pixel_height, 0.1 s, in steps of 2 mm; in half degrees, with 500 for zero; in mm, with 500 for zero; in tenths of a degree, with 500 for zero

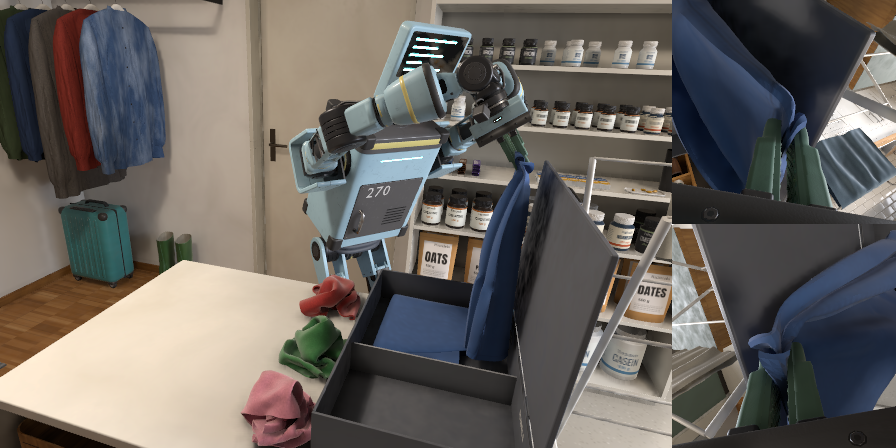R 390 186 890, 51 82 -26, -78 57 25, 7. L 434 185 1015, 41 77 -49, 79 -57 -24, 7. Base. Camera 1467, 1 35 94, 100 -4 0

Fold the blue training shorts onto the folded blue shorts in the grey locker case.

R523175629500500500498 L520163629500500500499 B500500500
